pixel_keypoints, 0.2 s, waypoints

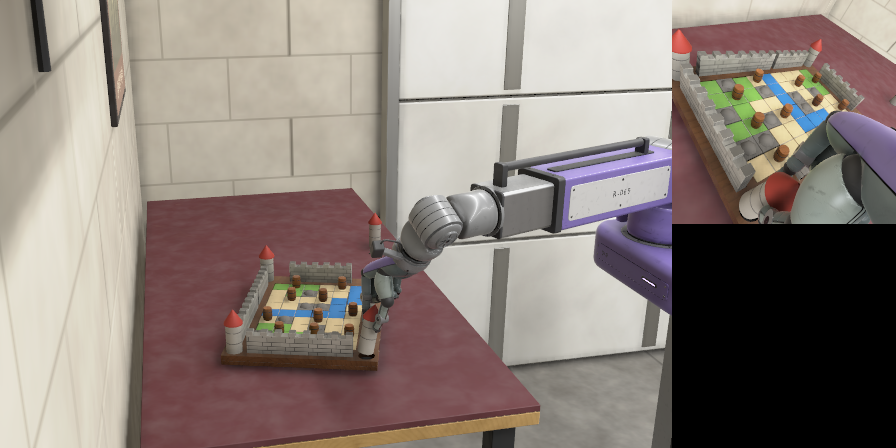R 60 163 1361, -17 97 19, -42 -24 87, 8, tips 15 25 122, 15 65 123, 7 32 72, -8 29 66, -17 31 58. Base. Camera 672, -1 -95 -32

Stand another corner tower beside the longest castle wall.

R547546504538649507532643502t501508498i501495499m500499501r499499500l501500501 B500500500
